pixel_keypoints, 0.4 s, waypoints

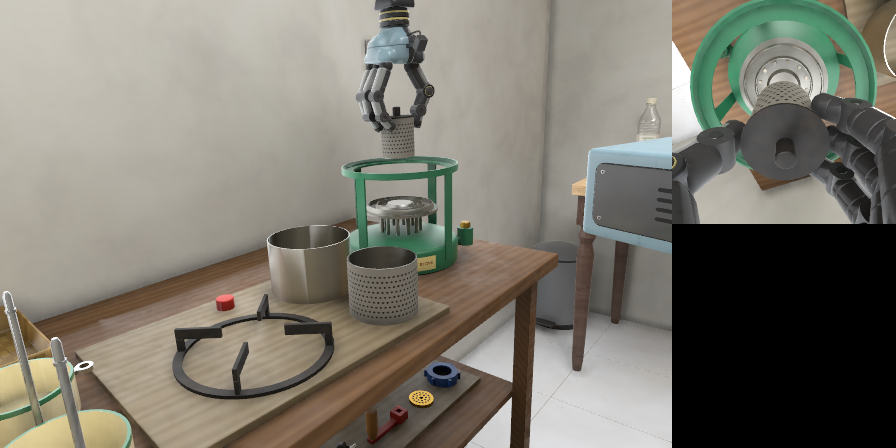R 127 -218 993, 6 96 26, -93 15 -34, 62, tips 0 -43 176, 30 31 178, 0 42 178, -30 31 177. Camera 358, -6 -96 -26

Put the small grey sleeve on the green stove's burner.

R558294515574380512546384518t500512498i500497500m500487498r500499499
